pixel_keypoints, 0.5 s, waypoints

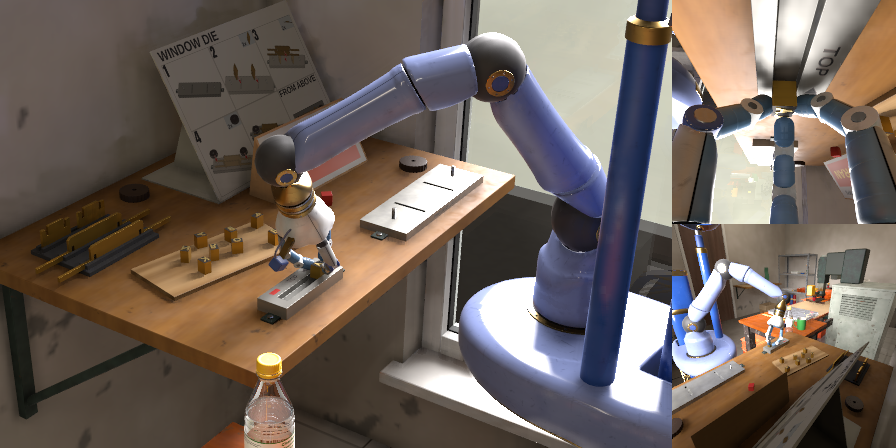R -26 58 1799, 21 59 78, -57 -57 59, 14, tips 0 -18 147, 15 9 147, -8 5 144. Base. Camera 911, 2 -89 -45

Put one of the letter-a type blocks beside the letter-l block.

R467485501487556504480546499t500504498i495495497m500500500 B500500500
